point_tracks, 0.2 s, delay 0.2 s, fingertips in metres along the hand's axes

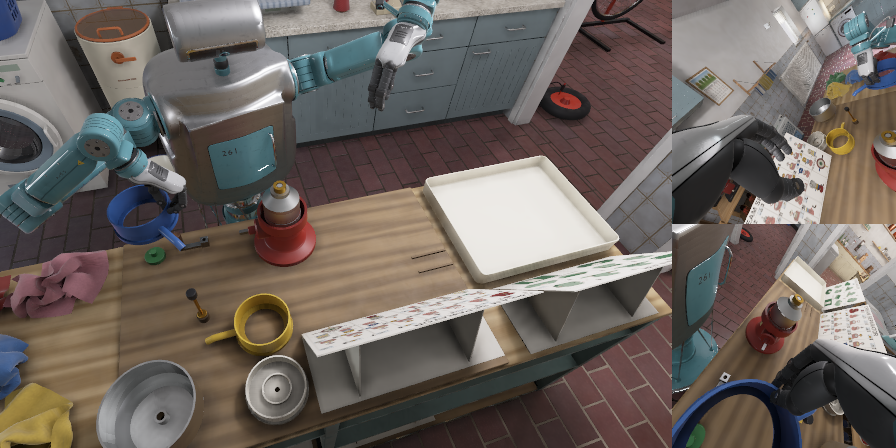R -387 -42 896, -26 61 75, 96 12 24, 0, tips 15 38 124, 23 51 125, 5 50 125. L 93 -253 776, -11 73 68, 40 -59 70, 37, tips 15 -21 124, 24 -73 125, 7 -73 125. Base. Camera 1767, 4 -61 -79
0: (164.9, 167.9, 0.806)
1: (163.7, 204.4, 0.893)
2: (172.9, 205.5, 0.898)
3 thumb: (0.015, 0.038, 0.124)
4 index: (0.023, 0.051, 0.125)
5 middle: (0.005, 0.050, 0.125)
10: (393.9, 34.2, 0.695)
11: (385.4, 92.4, 0.796)
12: (376.6, 102.6, 0.756)
13 thumb: (0.015, -0.021, 0.124)
14 index: (0.024, -0.073, 0.125)
15 middle: (0.007, -0.073, 0.125)
base: (0.000, 0.000, 0.000)

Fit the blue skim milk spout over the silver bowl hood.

0: (199.9, 129.9, 0.825)
1: (195.2, 172.3, 0.906)
2: (204.1, 171.9, 0.914)
3 thumb: (0.016, 0.055, 0.117)
4 index: (0.021, 0.043, 0.121)
5 middle: (0.005, 0.042, 0.120)
10: (394.1, 34.1, 0.695)
11: (385.5, 92.4, 0.796)
12: (376.7, 102.5, 0.757)
13 thumb: (0.015, -0.022, 0.124)
15 middle: (0.007, -0.072, 0.125)
